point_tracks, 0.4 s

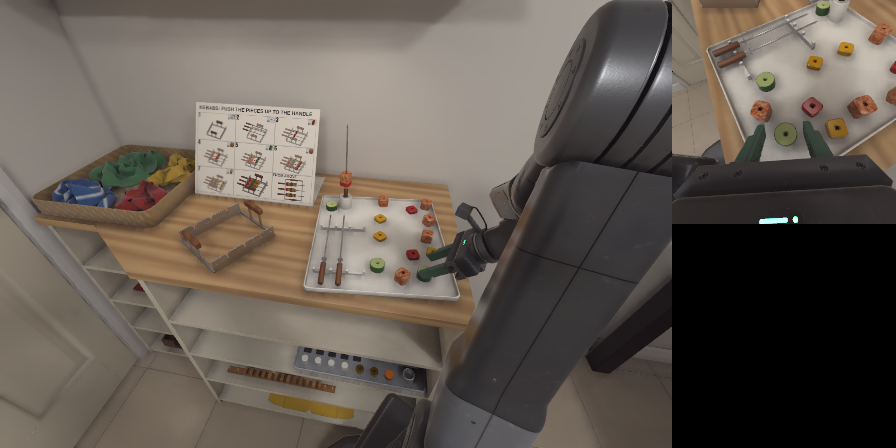R 219 95 677, -58 36 73, 51 -54 67, 53. Base. Head 40 39. Camera 673, 0 -78 -63
0: (476.2, 248.4, 0.589)
1: (423.7, 274.0, 0.653)
2: (432.9, 254.1, 0.702)
base: (0.000, 0.000, 0.000)
head: (0.691, 0.681)

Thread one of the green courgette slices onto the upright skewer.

0: (470.8, 257.0, 0.609)
1: (420.3, 281.0, 0.672)
2: (429.5, 261.3, 0.721)
head: (0.689, 0.681)
